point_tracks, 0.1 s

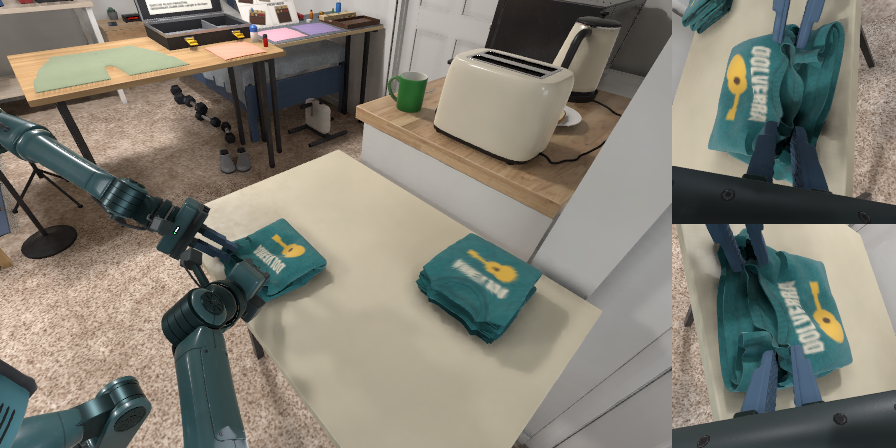R -145 109 641, 17 -6 98, 59 -79 -15, 15. L -224 57 704, 78 50 38, -58 80 15, 16. Base. Camera 553, 3 -74 -67
0: (227.4, 298.6, 0.523)
1: (253.0, 288.1, 0.644)
2: (263.4, 273.8, 0.639)
10: (171.3, 221.5, 0.658)
11: (222.5, 257.0, 0.707)
12: (231.7, 243.5, 0.702)
base: (0.000, 0.000, 0.000)

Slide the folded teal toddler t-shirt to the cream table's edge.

0: (227.2, 298.2, 0.523)
1: (253.8, 286.6, 0.643)
2: (262.4, 274.6, 0.638)
10: (171.3, 221.5, 0.658)
11: (223.4, 255.7, 0.707)
12: (230.8, 244.9, 0.702)
